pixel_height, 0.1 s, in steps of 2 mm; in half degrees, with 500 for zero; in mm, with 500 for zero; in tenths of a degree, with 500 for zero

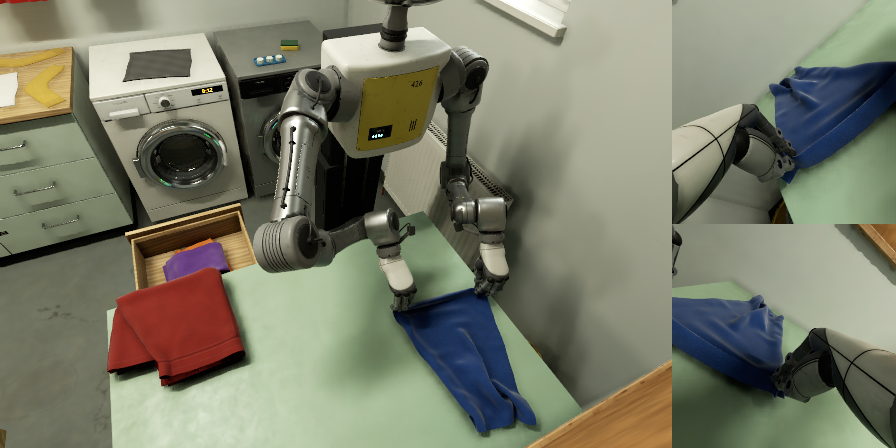R 223 894 501, 9 98 -19, 31 -21 -93, 0, tips 18 49 133, 27 53 135, 4 53 136, -11 51 131. L 461 908 562, 0 99 -10, -17 10 98, 0, tips 17 -41 134, 26 -56 136, 6 -55 135, -11 -52 131. Base. Camera 1748, 3 75 66, 100 -5 0

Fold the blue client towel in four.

R403302436500494496501t505536478i491475487m502488493r500500500 L482283433495498502500t506457476i493526486m500512493r500500500 B500500500
